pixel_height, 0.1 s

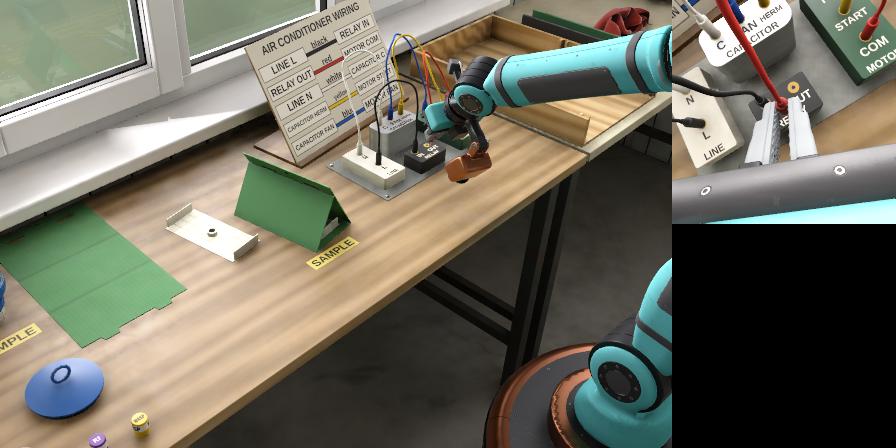R 201 798 1370, -26 77 58, 91 0 41, 10. Base. Camera 885, 0 60 80, 100 0 0

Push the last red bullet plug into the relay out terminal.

R433131086500500500490 B500500500
